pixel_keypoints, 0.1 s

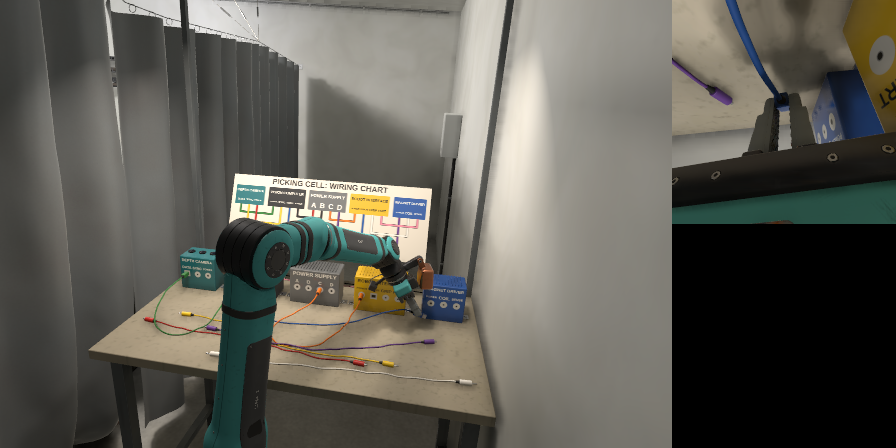R 251 270 1343, 50 83 24, 2 -29 96, 13. Base. Camera 721, 3 -95 -31

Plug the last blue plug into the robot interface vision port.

R565572486576624499574619490 B500500500
